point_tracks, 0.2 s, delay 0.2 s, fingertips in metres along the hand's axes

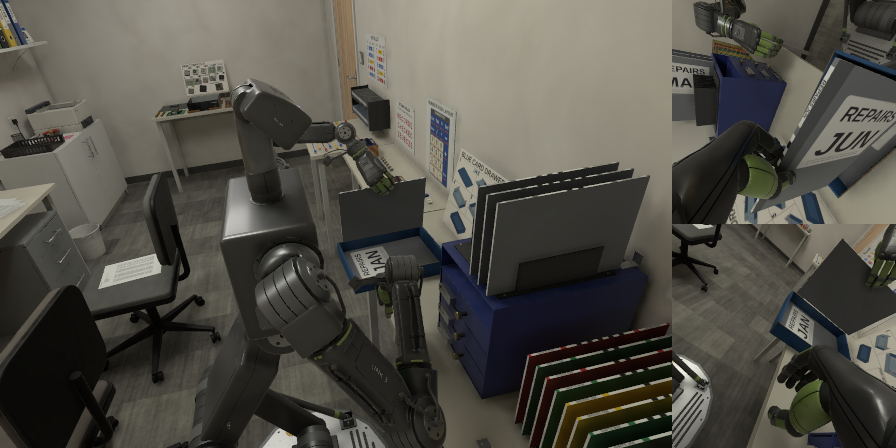R 131 218 1031, 10 85 51, -15 -50 85, 32, tips 15 23 124, 21 70 126, 4 71 125, -13 71 122, -27 73 109. L 156 -111 1291, 59 49 64, -21 -67 71, 0, tips 16 -39 124, 21 -54 125, 5 -54 125, -12 -56 121, -27 -52 110. Base. Camera 834, -10 -86 -50
0: (383.2, 269.8, 0.970)
1: (387.4, 312.9, 1.009)
2: (382.3, 299.4, 1.054)
3 thumb: (0.015, 0.023, 0.124)
4 index: (0.021, 0.070, 0.126)
5 middle: (0.004, 0.071, 0.125)
6 ring: (-0.013, 0.071, 0.122)
7 little: (-0.027, 0.073, 0.109)
10: (362.5, 168.1, 1.215)
11: (381.6, 187.5, 1.298)
12: (383.4, 191.2, 1.284)
13 thumb: (0.016, -0.039, 0.124)
14 index: (0.021, -0.054, 0.125)
15 middle: (0.005, -0.054, 0.125)
16 ring: (-0.012, -0.056, 0.121)
17 little: (-0.027, -0.052, 0.110)
base: (0.000, 0.000, 0.000)

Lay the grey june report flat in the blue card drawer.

0: (383.1, 269.8, 0.970)
1: (387.3, 312.8, 1.009)
2: (382.2, 299.4, 1.054)
10: (365.2, 170.9, 1.219)
11: (382.5, 189.8, 1.307)
12: (384.5, 193.6, 1.293)
13 thumb: (0.016, -0.054, 0.119)
14 index: (0.020, -0.044, 0.121)
15 middle: (0.005, -0.050, 0.123)
base: (0.000, 0.000, -0.001)
